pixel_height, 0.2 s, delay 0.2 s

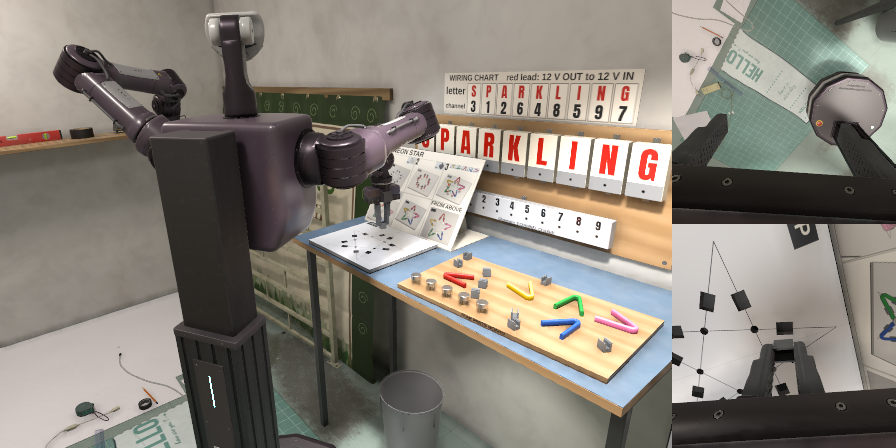R 128 503 1423, 0 100 -1, 93 0 36, 19. L -531 300 1439, 0 100 0, 92 0 -40, 110. Base. Camera 571, -2 33 94, 100 5 0

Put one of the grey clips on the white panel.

R381223054500506500481 L177170271500500500500 B500500500
